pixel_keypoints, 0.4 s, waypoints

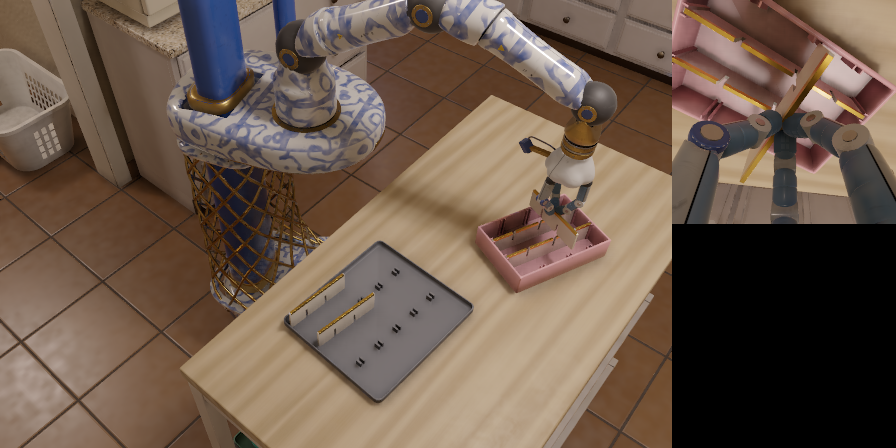R 432 -33 1326, -2 68 73, 90 -30 31, 0, tips 0 -10 146, 6 4 145, -5 4 146. Base. Camera 1085, -2 -67 -74

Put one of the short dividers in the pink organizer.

R732416509709485508721478510t500517490i482488487m518489486 B500500500
